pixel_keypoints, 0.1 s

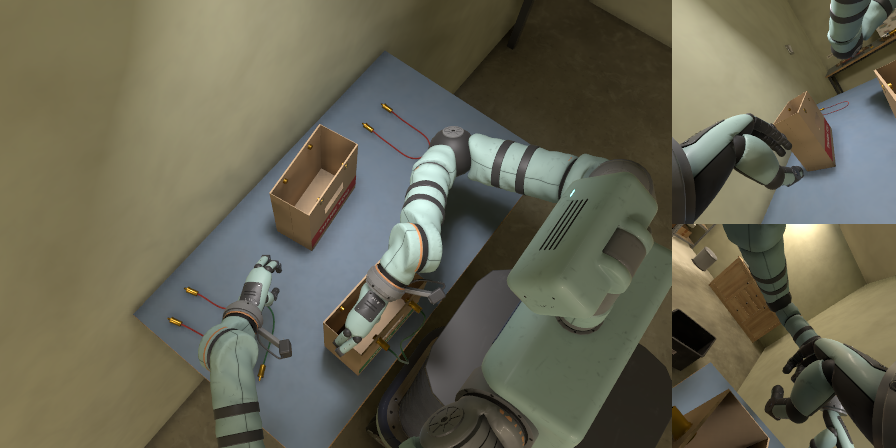R 17 194 1074, -35 55 76, -54 54 -64, 11, tips 14 22 90, 14 56 92, 5 36 63. L -109 102 1174, 24 0 97, -2 100 0, 25, tips 13 -21 104, 17 -58 105, 4 -58 105. Base. Camera 1310, 0 -39 -92

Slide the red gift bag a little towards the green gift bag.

R538625500515663501503684498t501500500i500500500m500500500 L417573500439581502436540500t500500500i500500500m500500500
